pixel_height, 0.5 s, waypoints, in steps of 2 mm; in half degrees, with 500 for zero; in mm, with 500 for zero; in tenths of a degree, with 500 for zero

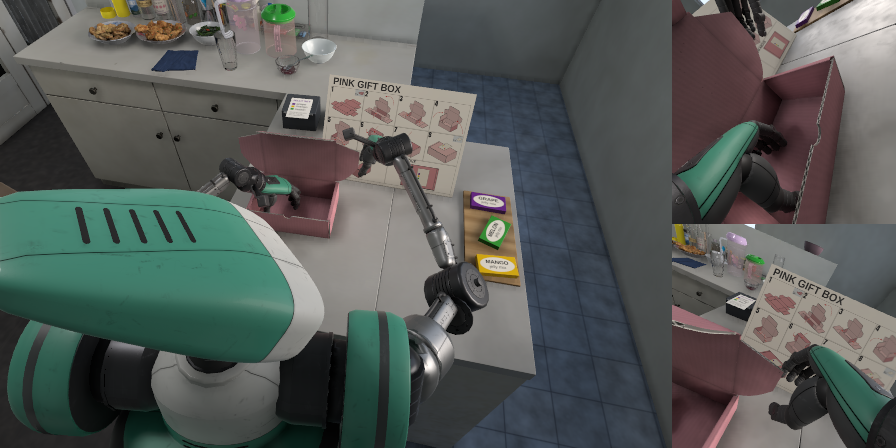R 90 728 825, -28 95 16, 19 -11 98, 40, tips 15 19 125, 21 74 126, 4 75 125, -13 75 122, -27 77 109. L -136 856 769, 0 100 2, -82 1 -58, 69, tips 14 -3 124, 21 -87 125, 4 -89 125, -13 -90 122, -26 -88 109. Base. Camera 1672, 2 76 64, 100 -2 0

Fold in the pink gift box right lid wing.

R345185463500501500499t500500499i500501500m500500500r500500500l500500500 L281212403500500499498t501498500i500498500m500501500r500500500l499497499 B500500500
